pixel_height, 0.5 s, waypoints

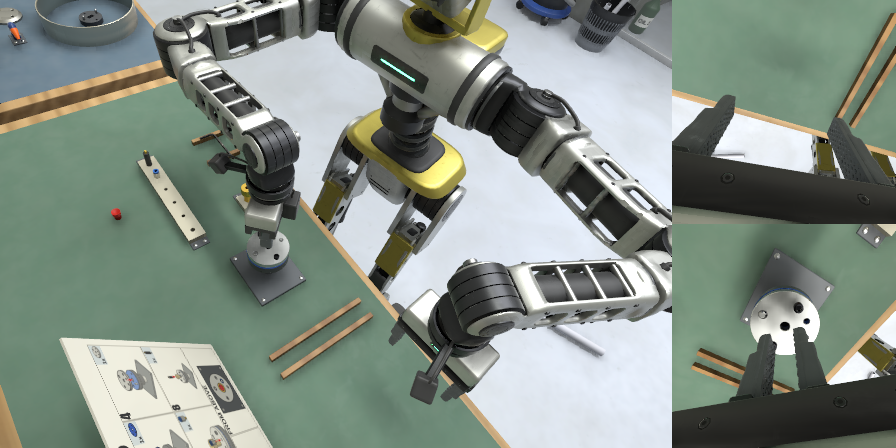R -29 627 414, 0 100 -1, 17 1 99, 20. L 203 584 190, 0 100 0, -67 0 74, 90. Base. Camera 756, 11 81 58, 99 -14 0

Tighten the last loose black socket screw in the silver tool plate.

R264228129500384501500 B499500500
